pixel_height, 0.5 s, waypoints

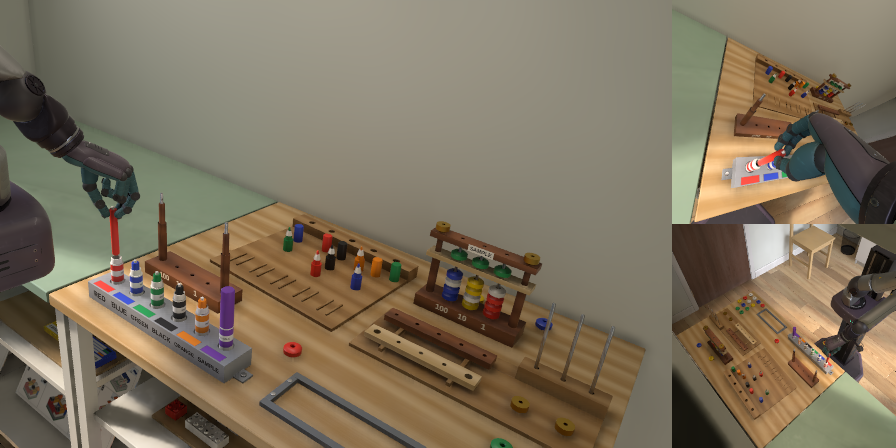R -346 437 907, 3 100 1, 91 -3 41, 5, tips 15 38 124, 24 58 125, 7 57 125, -10 43 56, -22 42 51. Base. Camera 616, 5 42 91, 99 -11 0

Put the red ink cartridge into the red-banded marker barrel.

R111214168500500500495t501509497i499495498m500496498r500500500l500500500 B499500500
